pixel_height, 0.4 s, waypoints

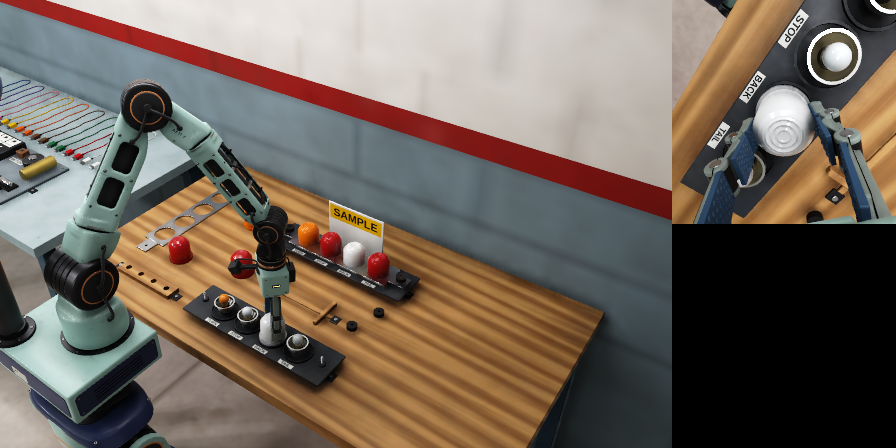R -157 1115 1130, -5 100 -2, -27 0 96, 57. Base. Camera 1190, 0 59 81, 100 1 0

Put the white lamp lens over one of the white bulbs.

R272323071501500496490 B500500500
